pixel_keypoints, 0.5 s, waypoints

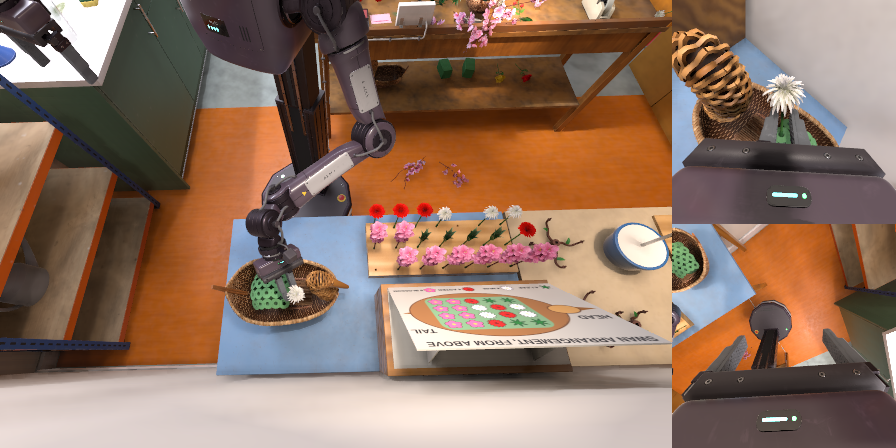R -523 -303 592, 1 38 93, -92 -36 16, 110. L -121 183 807, 23 89 40, -81 40 -43, 15. Base. Camera 960, -2 -38 -92

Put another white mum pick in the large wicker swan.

R167168500 L445504489445572482460563491 B500500500
